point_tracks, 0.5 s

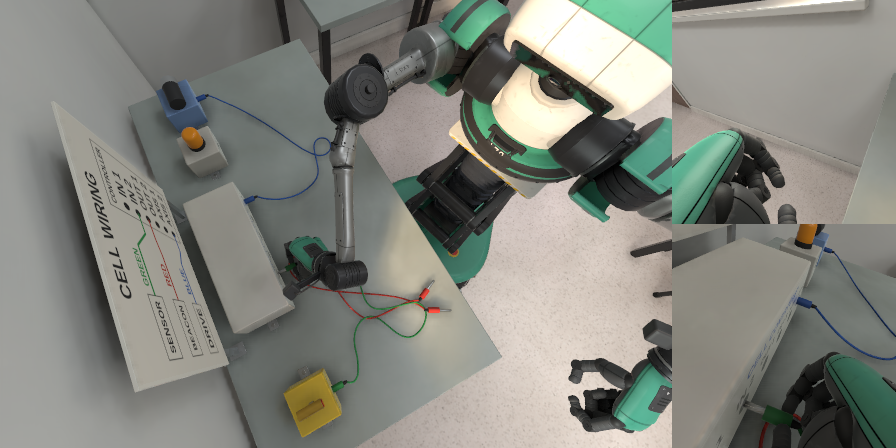R -104 103 789, -32 47 82, -46 -84 30, 2, tips 18 34 106, 18 58 107, 7 45 66, -10 42 59, -21 41 53. L 392 276 544, -37 22 90, 22 -92 31, 8, tips 17 -31 106, 18 -63 108, 7 -43 74, -10 -40 66, -22 -39 60. Base. Camera 814, 0 -32 -95
0: (304.5, 245.2, 0.690)
1: (294.4, 269.3, 0.786)
2: (290.6, 261.4, 0.792)
3: (0.018, 0.034, 0.106)
4: (0.018, 0.058, 0.107)
5: (0.007, 0.045, 0.066)
6: (-0.010, 0.042, 0.059)
7: (-0.021, 0.041, 0.053)
10: (658.2, 408.6, 0.436)
11: (567.5, 378.1, 0.549)
12: (567.5, 396.0, 0.540)
13: (0.017, -0.031, 0.106)
14: (0.018, -0.063, 0.108)
15: (0.007, -0.043, 0.074)
16: (-0.010, -0.040, 0.066)
17: (-0.022, -0.039, 0.060)
base: (0.000, 0.000, 0.000)

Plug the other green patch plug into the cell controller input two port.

0: (299.7, 248.0, 0.689)
1: (290.0, 271.5, 0.785)
2: (286.6, 264.3, 0.791)
3: (0.019, 0.049, 0.099)
4: (0.021, 0.044, 0.099)
5: (0.007, 0.045, 0.064)
6: (-0.010, 0.043, 0.056)
7: (-0.021, 0.042, 0.051)
10: (658.4, 408.6, 0.436)
11: (567.7, 378.2, 0.549)
12: (567.7, 395.9, 0.540)
13: (0.018, -0.030, 0.106)
15: (0.006, -0.043, 0.074)
17: (-0.021, -0.039, 0.060)
